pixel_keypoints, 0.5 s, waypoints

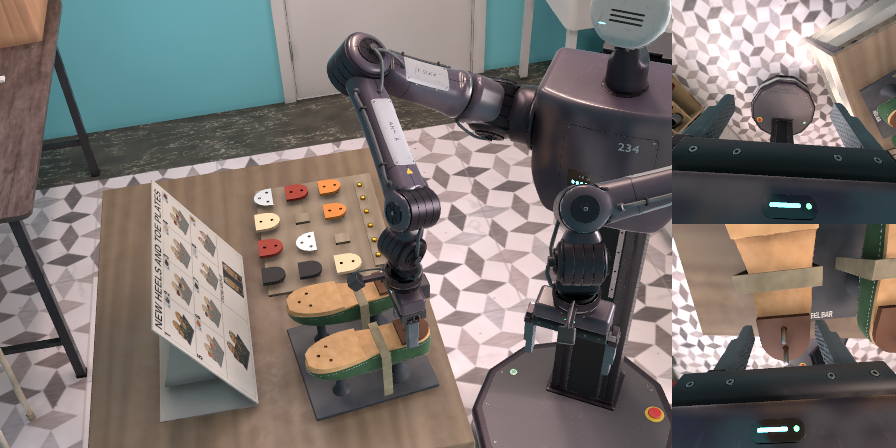R 130 191 1676, 8 74 67, -27 -64 73, 69. L 366 206 1415, 8 73 67, -90 -23 37, 110. Base. Camera 2241, -8 -74 -67

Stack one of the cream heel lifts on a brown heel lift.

R554526488565621489549572489 L736616500689675500770711500 B500500500
